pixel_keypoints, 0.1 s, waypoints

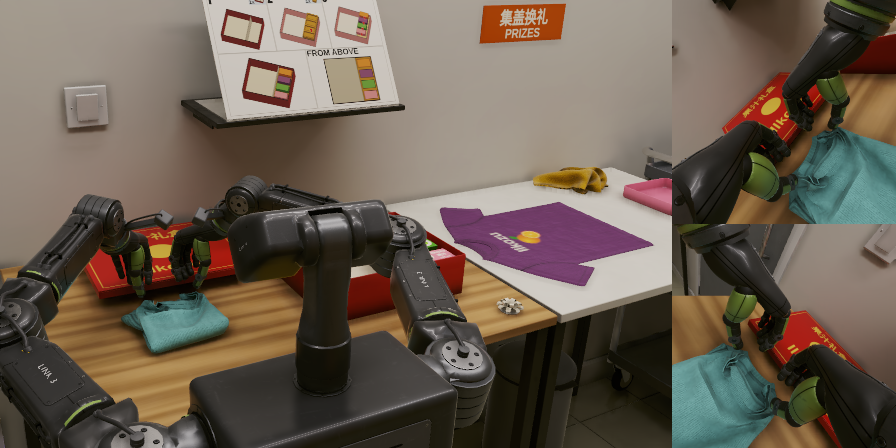R -287 105 1506, -16 94 31, -83 -30 48, 26, tips 15 26 124, 21 67 125, 4 67 125, -12 68 122, -28 70 109. L -366 114 1463, 9 89 44, 4 44 -90, 26, tips 15 -26 125, 21 -67 125, 4 -67 125, -13 -68 122, -28 -70 110. Base. Camera 731, 4 -93 -37

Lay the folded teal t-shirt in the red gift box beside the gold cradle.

R359487497363580496344566498t500500500i500500500m500499500r500499500l500500500 L295498497305592495311572499t500500500i500500500m500500500r500500500l500500500 B500500500
